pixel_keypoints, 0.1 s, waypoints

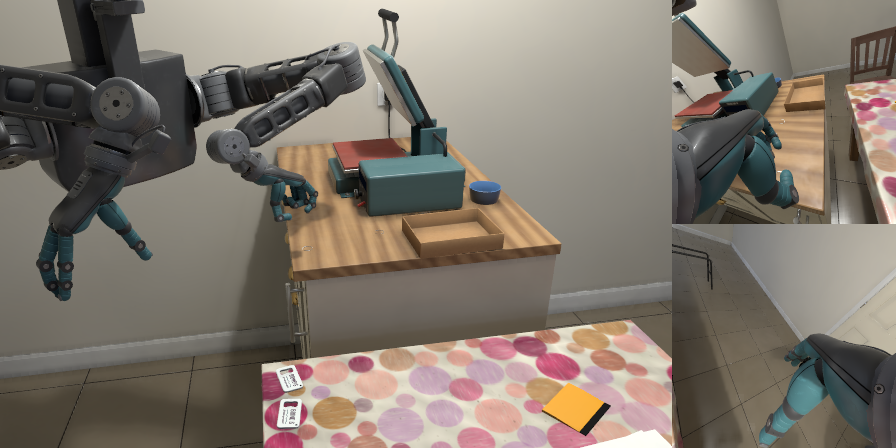R -316 64 752, 16 89 42, -72 39 -57, 96, tips 15 -12 123, 21 106 124, 4 106 125, -13 107 122. L -82 -13 1219, 27 94 23, -77 35 -54, 22, tips 16 -21 106, 17 -73 108, 6 -44 74, -10 -40 66. Base. Camera 612, -4 -90 -43

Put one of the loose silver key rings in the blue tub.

R238448500 L443424517456503519466493519t500500500i500500500m500500501r500500500 B500500500
